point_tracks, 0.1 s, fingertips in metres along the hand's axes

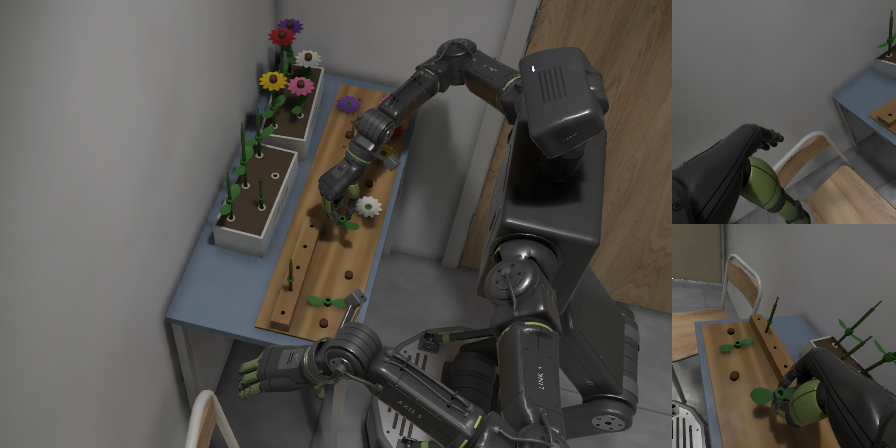R 12 -14 1763, 7 77 64, -89 34 -31, 4, tips 15 32 124, 16 59 126, 7 44 67, -10 40 59, -21 40 54. L -83 261 1283, -5 60 80, 97 23 -11, 96, tips 15 12 123, 21 -106 124, 4 -106 125, -13 -107 122, -28 -104 102. Base. Camera 2254, 5 -60 -80
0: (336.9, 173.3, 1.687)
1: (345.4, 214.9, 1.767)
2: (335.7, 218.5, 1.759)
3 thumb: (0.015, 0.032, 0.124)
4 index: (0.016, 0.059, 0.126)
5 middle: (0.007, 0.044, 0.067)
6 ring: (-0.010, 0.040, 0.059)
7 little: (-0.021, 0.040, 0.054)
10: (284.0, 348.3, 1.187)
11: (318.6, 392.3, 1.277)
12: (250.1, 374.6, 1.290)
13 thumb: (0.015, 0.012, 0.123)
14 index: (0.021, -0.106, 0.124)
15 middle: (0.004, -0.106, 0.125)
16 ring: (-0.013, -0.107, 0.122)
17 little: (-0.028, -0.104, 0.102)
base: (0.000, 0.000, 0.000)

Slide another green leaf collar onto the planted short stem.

0: (337.9, 162.2, 1.664)
1: (343.5, 206.4, 1.741)
2: (334.8, 208.2, 1.737)
3 thumb: (0.016, 0.041, 0.122)
4 index: (0.017, 0.051, 0.124)
5 middle: (0.007, 0.044, 0.065)
6 ring: (-0.010, 0.041, 0.058)
7 little: (-0.021, 0.040, 0.053)
10: (283.9, 348.2, 1.187)
11: (318.5, 392.2, 1.277)
12: (250.1, 374.5, 1.290)
